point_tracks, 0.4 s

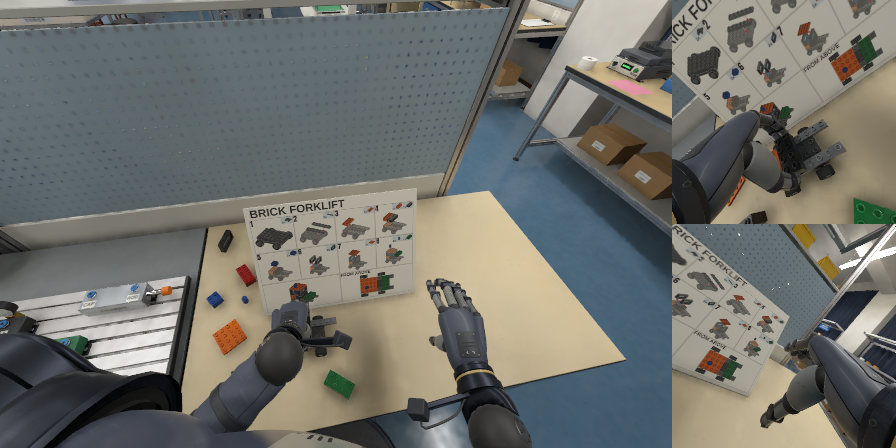R 203 184 554, 0 1 100, 0 -100 1, 96, tips 15 -12 123, 21 106 124, 4 106 125, -13 107 122, -28 104 102. L -75 252 630, 6 64 76, 13 75 -64, 59, tips 14 -9 124, 23 -84 125, 6 -84 126, -10 -43 56, -22 -42 51. Base. Head 15 50. Camera 1507, 0 -65 -76
0: (459.6, 335.2, 0.434)
1: (432.6, 339.4, 0.554)
2: (432.1, 283.6, 0.555)
3: (0.015, -0.012, 0.123)
4: (0.021, 0.106, 0.124)
5: (0.004, 0.106, 0.125)
6: (-0.013, 0.107, 0.122)
7: (-0.028, 0.104, 0.102)
10: (294.4, 309.2, 0.539)
11: (304.2, 346.8, 0.605)
12: (302.4, 312.9, 0.656)
13: (0.014, -0.009, 0.124)
14: (0.023, -0.084, 0.125)
15: (0.006, -0.084, 0.126)
16: (-0.010, -0.043, 0.056)
17: (-0.022, -0.042, 0.051)
base: (0.000, 0.000, 0.000)
head: (0.258, 0.865)

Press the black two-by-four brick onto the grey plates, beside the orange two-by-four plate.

0: (459.7, 335.3, 0.435)
1: (432.6, 339.3, 0.554)
2: (432.2, 283.6, 0.555)
10: (294.6, 310.1, 0.541)
11: (304.1, 344.1, 0.612)
12: (302.6, 316.6, 0.654)
13: (0.015, -0.021, 0.124)
14: (0.023, -0.077, 0.124)
15: (0.006, -0.078, 0.125)
17: (-0.021, -0.041, 0.052)
